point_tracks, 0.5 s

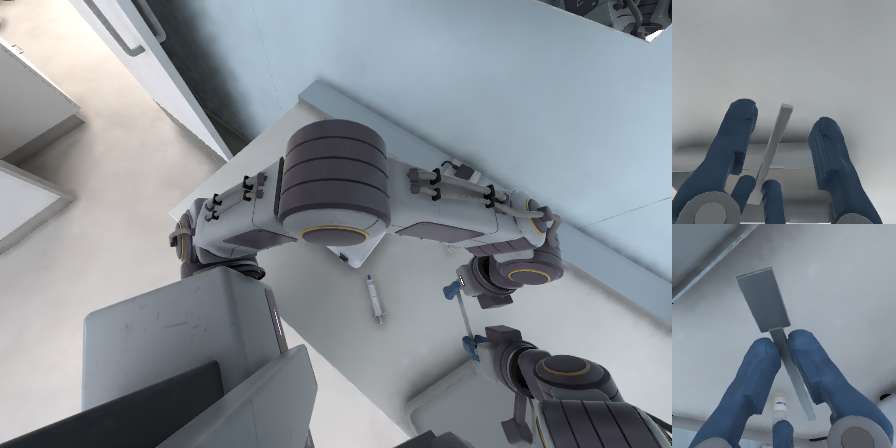R 255 219 415, -2 21 98, -100 9 -4, 6. L 246 129 442, 2 51 86, 99 -10 4, 34. Base. Camera 569, 0 -36 -93
0: (531.7, 371.5, 0.298)
1: (481.8, 342.2, 0.415)
2: (467.9, 343.8, 0.414)
10: (498.6, 268.5, 0.339)
11: (475.1, 288.1, 0.443)
12: (448.0, 291.1, 0.441)
base: (0.000, 0.000, 0.000)

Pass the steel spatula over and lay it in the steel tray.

0: (533.0, 379.3, 0.296)
1: (484.1, 349.6, 0.413)
2: (472.8, 347.5, 0.414)
10: (492.0, 201.8, 0.353)
11: (472.7, 235.8, 0.457)
12: (442.6, 238.9, 0.454)
